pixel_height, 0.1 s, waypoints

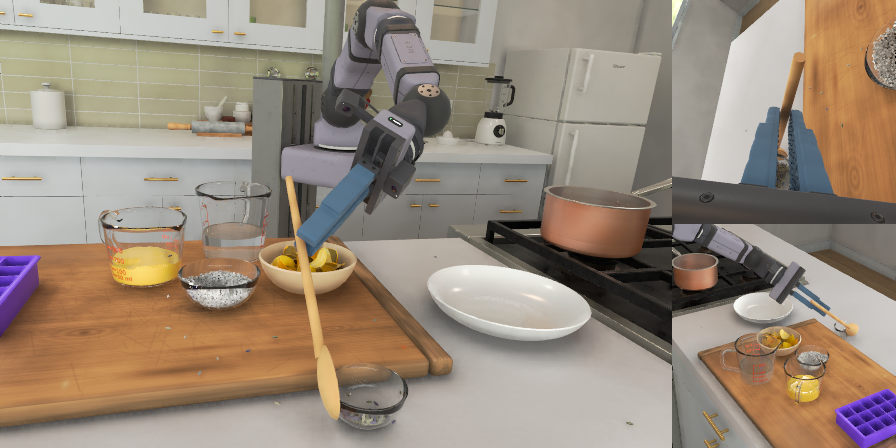R -17 165 519, -52 48 -70, -14 77 63, 10. Camera 303, 2 27 96, 100 -6 0

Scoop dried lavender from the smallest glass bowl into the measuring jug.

R301218159500500500490
